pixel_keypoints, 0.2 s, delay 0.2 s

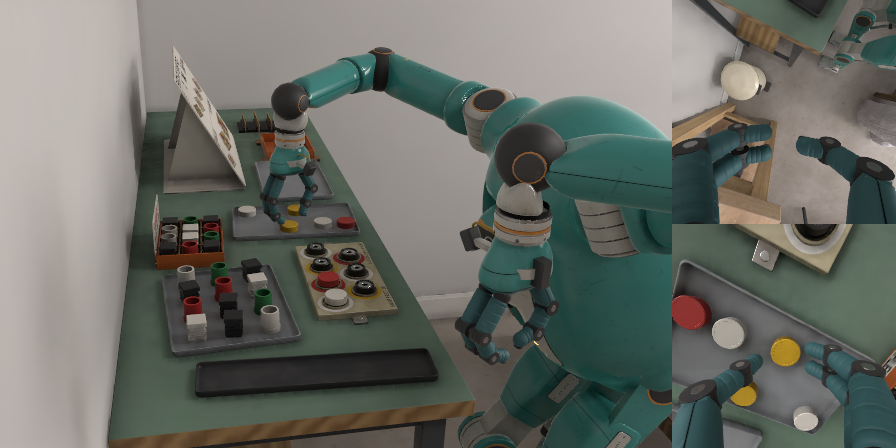R -95 -23 1576, -2 92 39, -78 23 -58, 45, tips 0 -32 145, 12 30 146, -12 31 147. L 196 147 877, -1 92 40, 85 -20 49, 22, tips 0 20 129, 12 -19 131, -12 -19 131. Base. Camera 651, 2 -92 -40

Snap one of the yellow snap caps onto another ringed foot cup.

R453401501467478502440489500t500500500i500500500m500499500 L680549500683680501654698499t500500501i500500500m500500500 B500500500
